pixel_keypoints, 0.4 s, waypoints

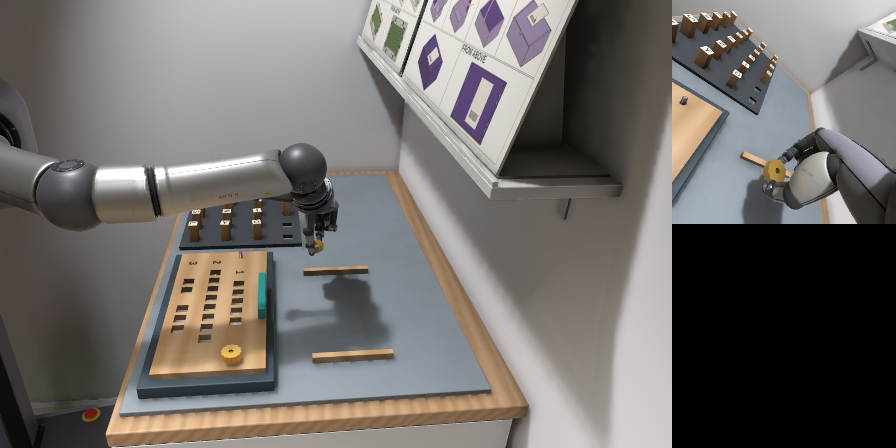R -34 33 910, -2 88 47, 30 -44 85, 13, tips 13 21 104, 12 56 105, 6 37 53, -8 36 47. Base. Camera 552, 3 -88 -47

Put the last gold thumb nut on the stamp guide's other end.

R432428528435526533433518520t501510498i501490497m500500500r500499501 B500500500
